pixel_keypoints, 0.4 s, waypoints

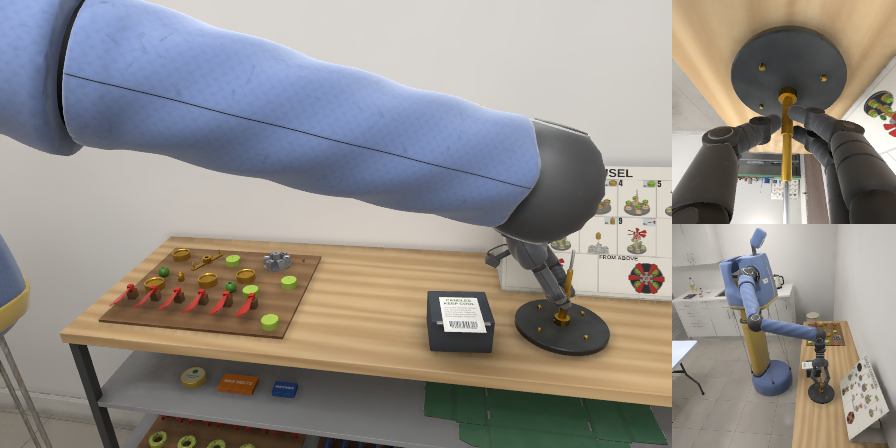R 454 146 974, 59 77 22, 22 -42 88, 8, tips 0 -14 176, 15 14 178, -15 20 179. Base. Camera 638, -5 -91 -41

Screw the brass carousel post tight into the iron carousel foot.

R693541499727623479720594519t500477501i500527500m500518499 B500500500
